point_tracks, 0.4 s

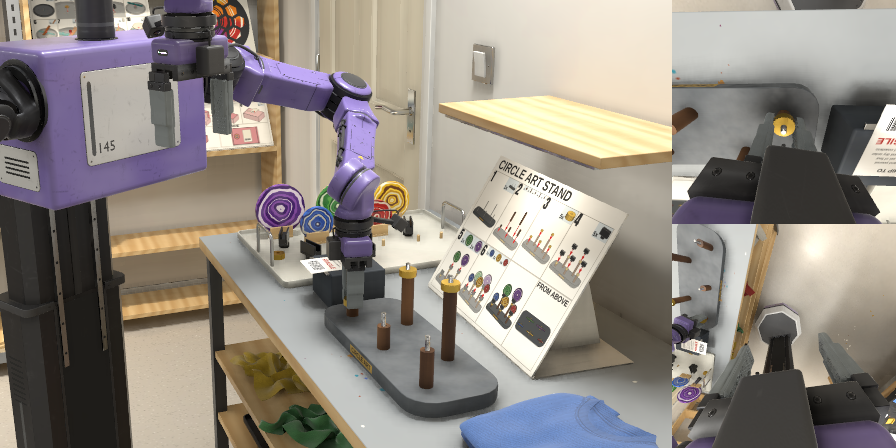R -188 -124 1175, 0 95 30, -60 24 -76, 94. L 30 132 1585, 0 95 30, -18 -30 94, 29. Base. Camera 665, 0 -95 -30
0: (189.1, 38.4, 1.139)
1: (223.4, 123.3, 1.219)
2: (161.4, 137.1, 1.132)
10: (352.3, 233.1, 1.549)
11: (349.0, 291.6, 1.608)
12: (354.5, 301.8, 1.562)
base: (0.000, 0.000, 0.000)

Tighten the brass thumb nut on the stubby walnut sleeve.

0: (189.4, 38.3, 1.140)
1: (223.6, 123.3, 1.219)
2: (161.7, 137.0, 1.132)
10: (352.3, 233.2, 1.549)
11: (348.4, 290.1, 1.615)
12: (355.2, 303.4, 1.555)
